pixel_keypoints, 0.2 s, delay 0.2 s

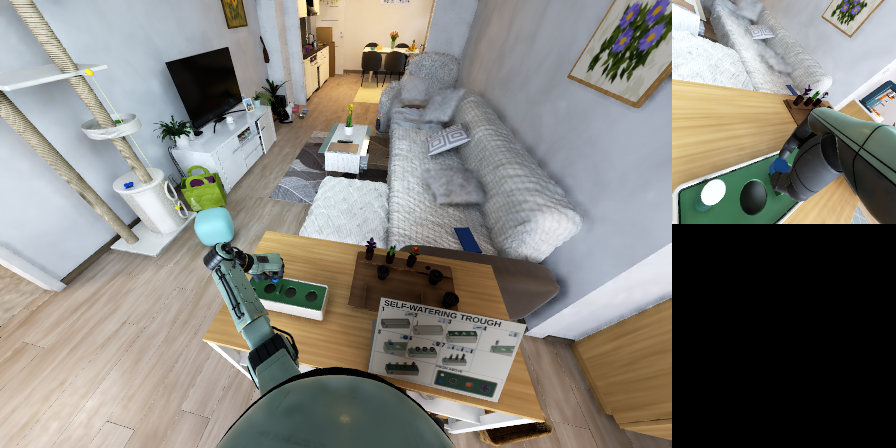R -245 206 897, 4 70 71, 89 -36 30, 13, tips 19 34 148, 22 78 150, 8 54 76, -14 51 68. Base. Camera 930, 0 -71 -70

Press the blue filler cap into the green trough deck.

R407560500414587502419583498t505523493i502478493m500499500r500500500 B500500500
